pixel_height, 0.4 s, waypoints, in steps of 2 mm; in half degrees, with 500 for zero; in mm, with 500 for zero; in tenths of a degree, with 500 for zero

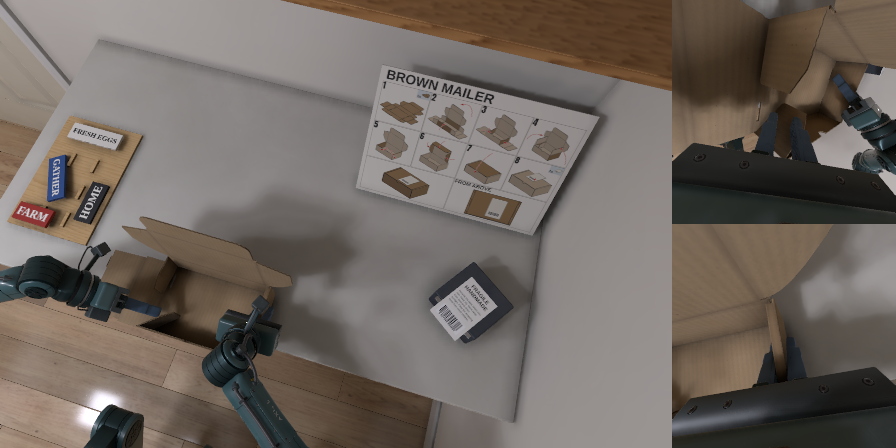R -146 964 169, 16 82 55, 96 0 -28, 9. L -374 940 167, 70 69 -16, 66 -72 -22, 19. Base. Camera 1792, 0 93 36, 100 0 0

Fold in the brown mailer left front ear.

R264312413500500501497 L155325425501500502501 B500500500
